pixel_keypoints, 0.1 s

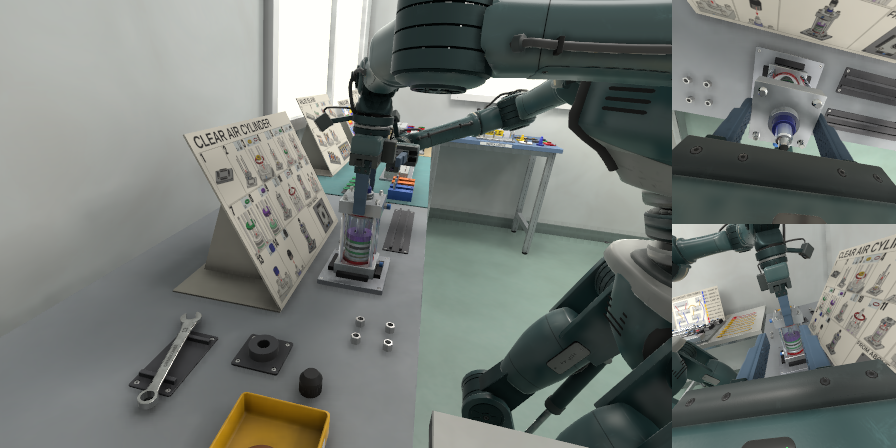R 114 -142 864, -32 33 -89, -95 -18 27, 40. L 50 -43 704, -8 93 37, 24 -34 91, 75. Base. Camera 1143, 7 -93 -37

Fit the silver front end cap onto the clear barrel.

R559390499 L533366501530456493522475506 B500500500
